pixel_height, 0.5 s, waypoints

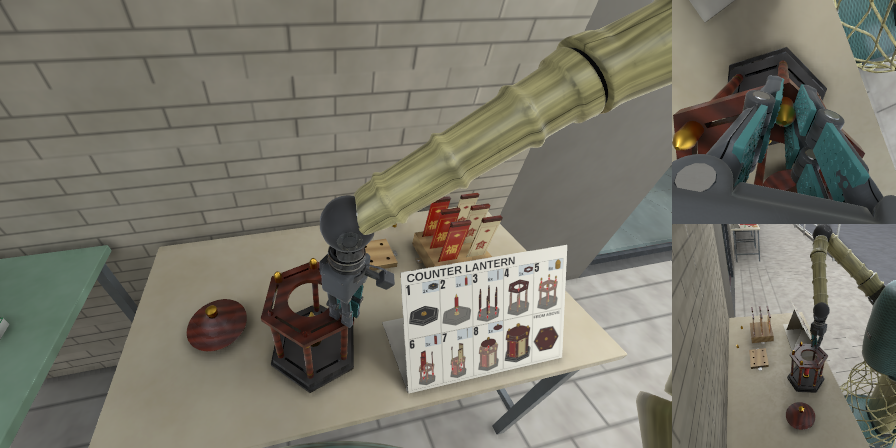R 18 524 345, 0 100 -1, -57 -1 -82, 14. Base. Head -3 40. Camera 758, 0 65 76, 100 0 0

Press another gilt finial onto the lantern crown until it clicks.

R344310232500500500518 B500500500
